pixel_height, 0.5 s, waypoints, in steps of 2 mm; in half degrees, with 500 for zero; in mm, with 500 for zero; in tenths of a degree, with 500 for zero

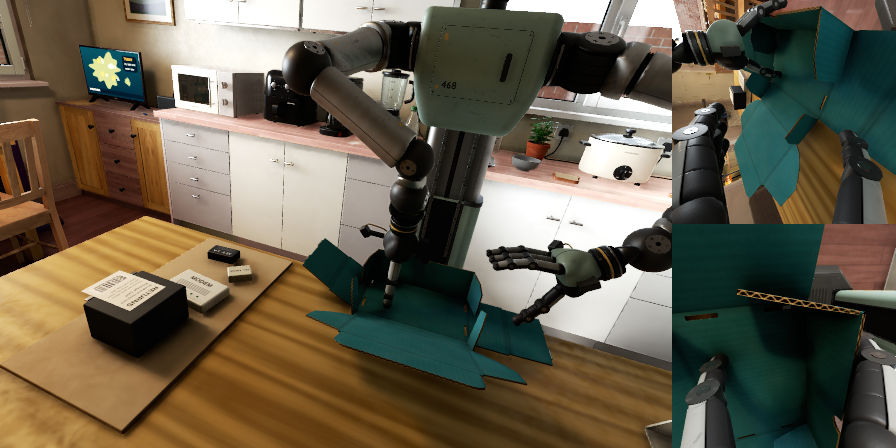R 185 461 696, 6 98 17, 32 -18 93, 126, tips 0 -76 145, 23 74 146, 0 74 147, -23 75 146. L 371 367 550, -84 53 13, 52 85 -8, 126, tips 0 75 145, 23 -74 147, 0 -74 147, -23 -74 146. Base. Camera 1313, 4 43 90, 100 -9 0

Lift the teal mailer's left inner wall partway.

R393280422505499498491t500507503i500499500m500497501r500497501 L546284466502500511500t500501500i500500499m500500500r500499500 B500500500
